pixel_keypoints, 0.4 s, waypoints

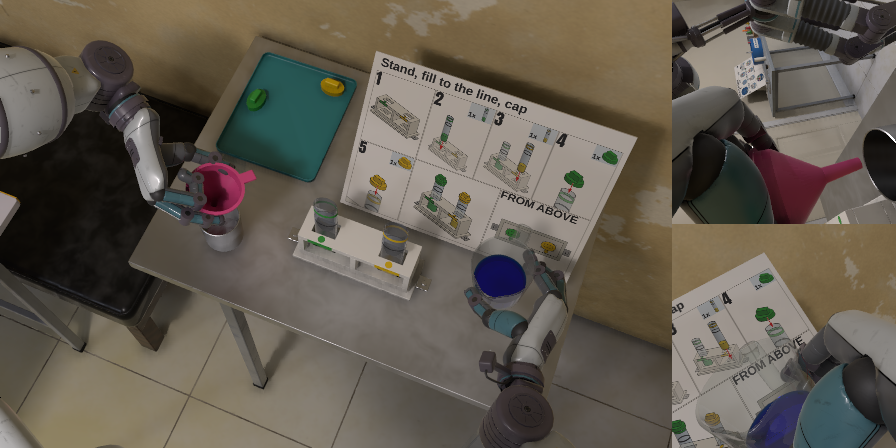R 262 87 1231, -34 -52 78, 88 -47 8, 83, tips 20 7 153, 29 114 158, 6 106 155. L -186 -49 1240, 88 29 38, 10 -89 44, 46, tips 22 -12 153, 22 -102 154, 9 -55 83. Camera 1281, -1 -42 -91

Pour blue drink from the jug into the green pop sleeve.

R673604490619542495672510484t504534497i500489501m500487498 L344438445418429455422472460t501491500i501509500m500500499
